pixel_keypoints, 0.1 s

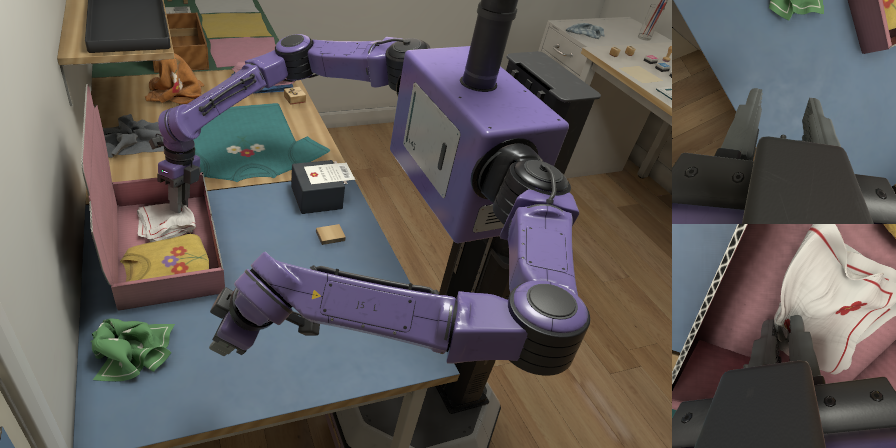R -381 -46 1364, -15 85 51, -46 40 -80, 14. L -170 171 880, -43 43 80, 32 -75 58, 42. Base. Camera 896, 7 -76 -64

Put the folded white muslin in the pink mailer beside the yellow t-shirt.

R344404500350464504338474500 L414626500 B500500500
